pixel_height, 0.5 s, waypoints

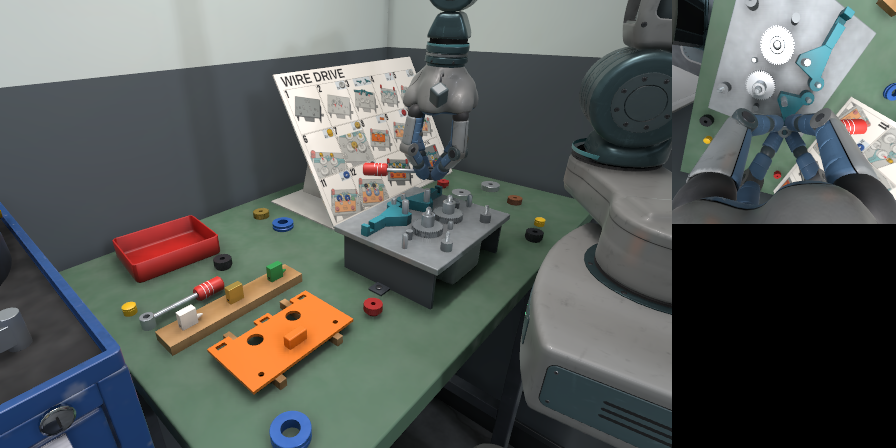R 153 228 645, -3 100 3, -49 -4 87, 11, tips 0 -14 156, 15 0 157, 0 16 157, -15 0 156. Base. Camera 364, -1 45 89, 100 1 0

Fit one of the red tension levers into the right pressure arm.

R472176125497554501489t500518489i471500481m500471481r526500483 B500500500
